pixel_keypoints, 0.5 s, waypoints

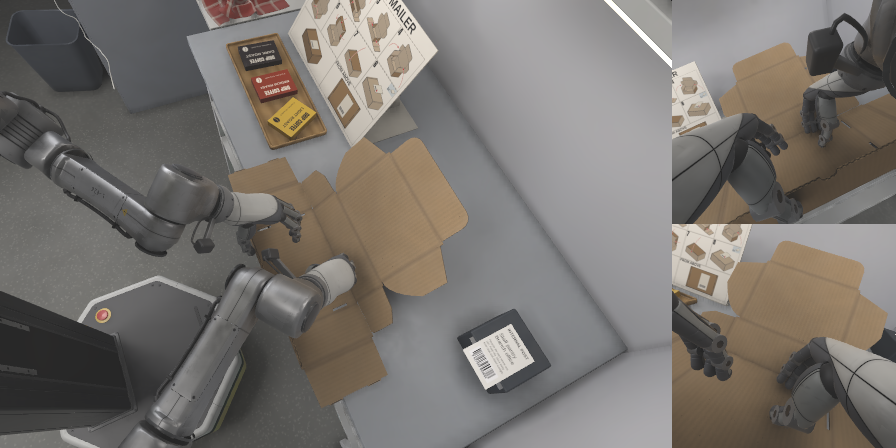R -29 98 835, -25 13 96, 90 -35 28, 33, tips 15 27 134, 25 75 135, 6 76 136, -11 73 131. L -126 38 807, 8 58 81, -90 39 -19, 74, tips 11 -5 133, 25 -96 136, 7 -95 136, -11 -96 131. Base. Camera 1622, 10 -41 -90

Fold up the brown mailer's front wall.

R499573519474580516494568515t500500500i500500500m500499499r497518505 L435486542409546527457538534t499503500i500499500m500499500r500499500 B500500500
